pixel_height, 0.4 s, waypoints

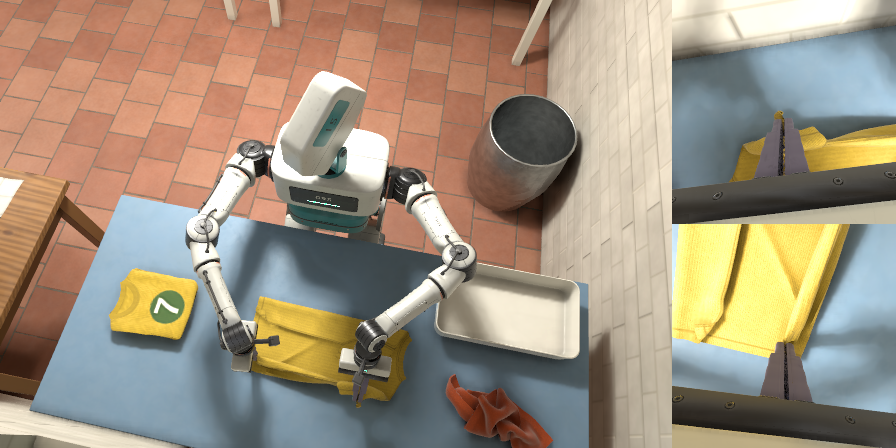R -232 1482 236, 0 100 -1, -9 -1 -100, 2. L 72 1431 120, -9 88 -46, -98 0 19, 4. Base. Camera 1536, 1 91 41, 100 -1 0

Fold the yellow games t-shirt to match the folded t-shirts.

R253349051501473501499 L359380097496500501498
